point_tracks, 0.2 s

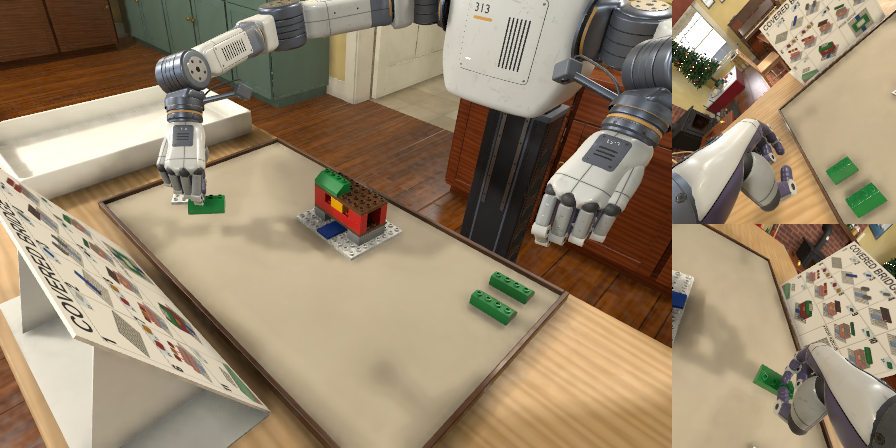R -245 -43 824, -3 81 59, 10 59 -80, 0, tips 17 35 106, 19 55 108, 6 44 63, -10 41 57, -22 41 51. L 270 19 562, -2 81 59, 76 -37 53, 8, tips 18 -31 107, 18 -64 108, 6 -44 74, -10 -40 66, -22 -39 60. Base. Camera 519, 3 -81 -59
0: (188.8, 138.5, 0.753)
1: (200.4, 196.2, 0.832)
2: (198.8, 202.3, 0.816)
3: (0.017, 0.035, 0.106)
4: (0.019, 0.055, 0.108)
5: (0.006, 0.044, 0.063)
6: (-0.010, 0.041, 0.057)
7: (-0.022, 0.041, 0.051)
10: (587.8, 150.9, 0.491)
11: (559.3, 234.3, 0.569)
12: (547.8, 243.0, 0.554)
13: (0.018, -0.031, 0.107)
14: (0.018, -0.064, 0.108)
15: (0.006, -0.044, 0.074)
16: (-0.010, -0.040, 0.066)
17: (-0.022, -0.039, 0.060)
base: (0.000, 0.000, 0.000)

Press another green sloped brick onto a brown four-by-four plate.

0: (212.8, 123.9, 0.735)
1: (223.3, 184.3, 0.814)
2: (220.1, 190.3, 0.798)
3: (0.018, 0.040, 0.104)
4: (0.020, 0.051, 0.106)
5: (0.006, 0.045, 0.063)
6: (-0.010, 0.041, 0.056)
7: (-0.021, 0.041, 0.051)
10: (588.0, 150.3, 0.491)
11: (559.4, 233.9, 0.569)
12: (548.1, 242.4, 0.554)
13: (0.018, -0.031, 0.106)
17: (-0.021, -0.039, 0.060)
